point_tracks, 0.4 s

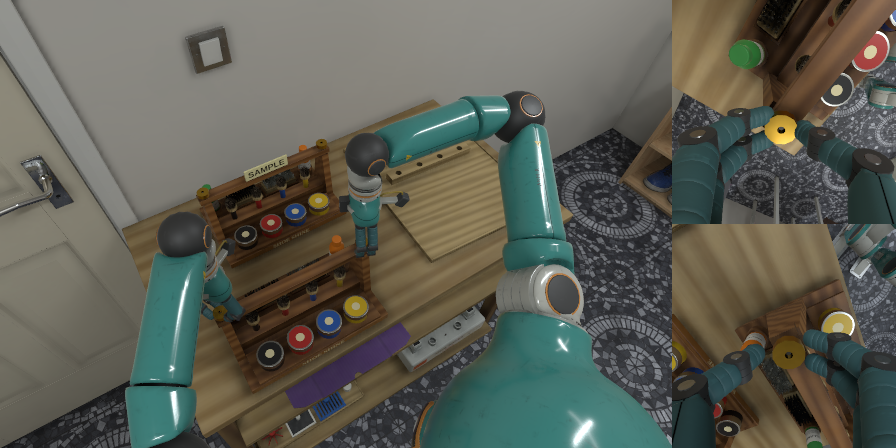R 53 31 918, 1 62 79, 14 78 -61, 33, tips 0 -25 146, 12 24 146, -12 26 146. L -212 162 819, 1 61 79, 89 35 -29, 15, tips 0 16 144, 12 -16 146, -12 -16 146. Base. Camera 924, -1 -61 -79
0: (363.1, 199.7, 0.824)
1: (358.7, 228.0, 0.934)
2: (363.1, 248.5, 0.902)
3: (0.000, -0.025, 0.146)
4: (0.012, 0.024, 0.146)
5: (-0.012, 0.026, 0.146)
10: (203.4, 277.4, 0.724)
11: (227.5, 315.1, 0.814)
12: (211.7, 307.4, 0.824)
13: (0.000, 0.016, 0.144)
14: (0.012, -0.016, 0.146)
15: (-0.012, -0.016, 0.146)
base: (0.000, 0.000, 0.000)

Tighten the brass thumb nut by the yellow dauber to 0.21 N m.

0: (363.2, 199.7, 0.823)
1: (358.3, 225.9, 0.937)
2: (363.6, 250.8, 0.898)
3: (0.000, -0.033, 0.146)
4: (0.012, 0.032, 0.147)
5: (-0.012, 0.034, 0.147)
10: (203.3, 276.9, 0.724)
11: (224.2, 312.8, 0.816)
12: (214.8, 309.0, 0.821)
13: (0.000, -0.002, 0.136)
14: (0.012, -0.002, 0.141)
15: (-0.012, -0.002, 0.141)
